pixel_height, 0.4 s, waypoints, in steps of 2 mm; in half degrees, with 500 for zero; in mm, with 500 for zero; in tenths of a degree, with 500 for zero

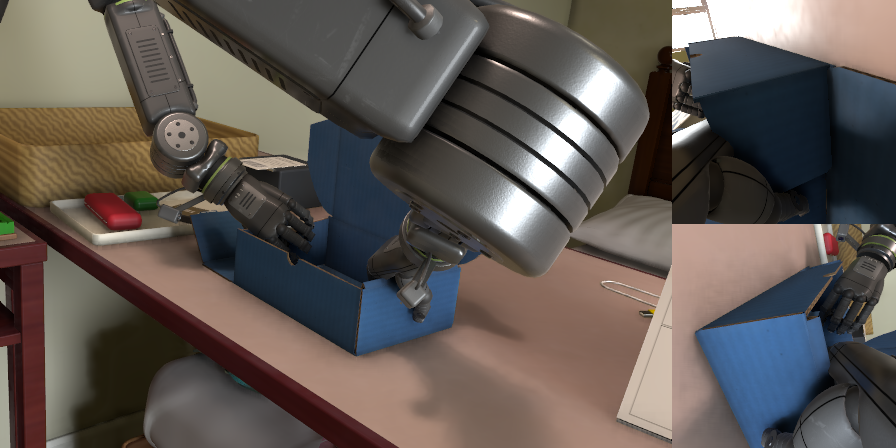R 109 292 718, 37 85 38, -71 0 71, 16, tips 13 29 102, 18 58 105, 3 56 105, -11 53 102, -23 54 92. L -24 290 894, 63 59 51, -57 -11 82, 0, tips 16 -34 105, 24 -45 105, 4 -43 104, -10 -41 102, -23 -41 92. Base. Camera 1124, 3 27 96, 100 -10 0

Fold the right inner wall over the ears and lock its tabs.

R412307418504500496484t503521491i499480493m501491496r501495498l500498500 L294252414502502498500t501468482i492514493m500505497r501503498l500500500 B500500500
